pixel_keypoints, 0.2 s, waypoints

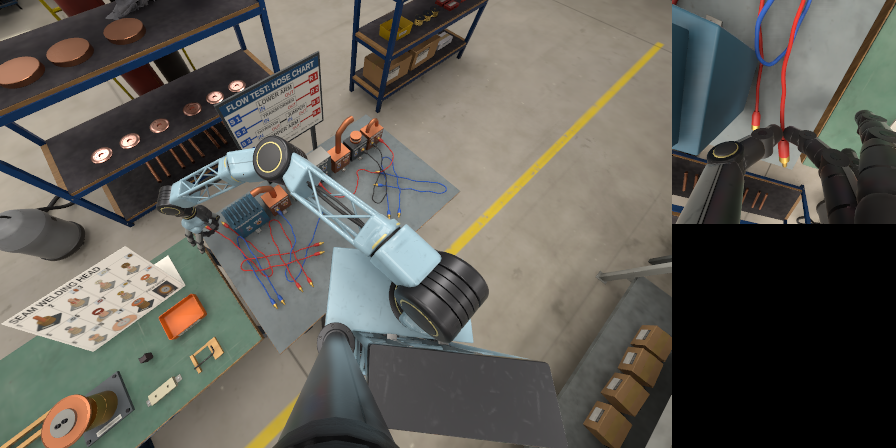R -572 26 1037, -1 39 92, -51 79 -33, 0, tips 0 -14 177, 30 100 174, 0 9 179, -30 96 176. Base. Head 5 68. Camera 1059, 0 -38 -92

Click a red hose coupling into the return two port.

R362491500t500523488i500499500m500467480r500499501 B500500500 E499500
